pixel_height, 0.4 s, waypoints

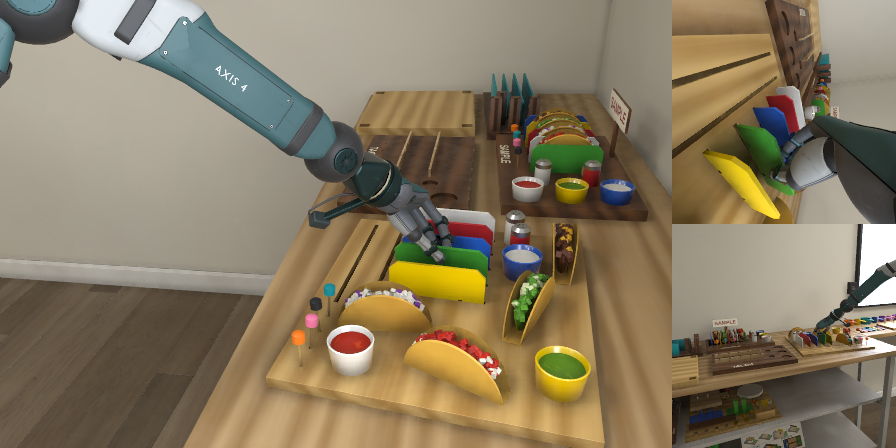R 126 426 708, 53 80 -29, 40 6 91, 0, tips 16 38 125, 22 54 123, 5 52 121. Base. Camera 495, -3 46 89, 100 6 0

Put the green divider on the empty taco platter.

R419217132495496504500t500516494i499494498m500494497 B500500500
